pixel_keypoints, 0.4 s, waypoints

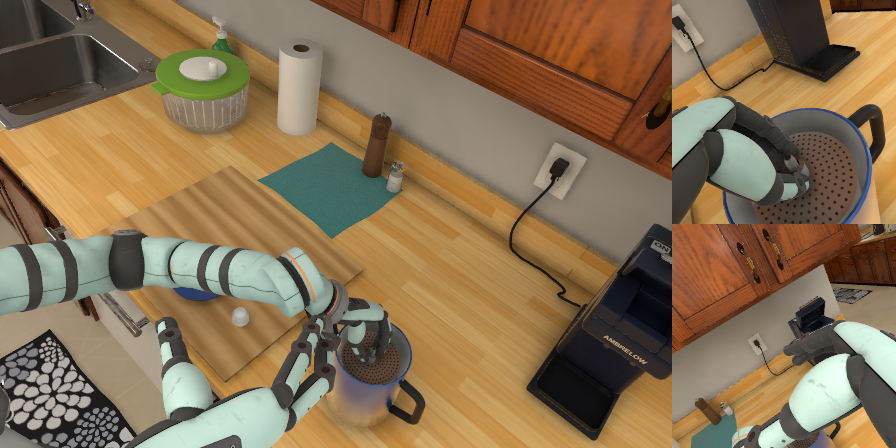R -62 72 330, -10 -47 88, 99 5 14, 81, tips 13 -10 103, 18 89 104, 3 90 105. L 55 197 755, 14 87 48, -83 37 -42, 14, tips 12 -25 105, 18 -53 105, 3 -51 105. Base. Camera 813, 11 -70 -71

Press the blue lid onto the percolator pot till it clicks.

R391889500 L525595500523699497546679503t500505500i500495500m500492500 B500500500
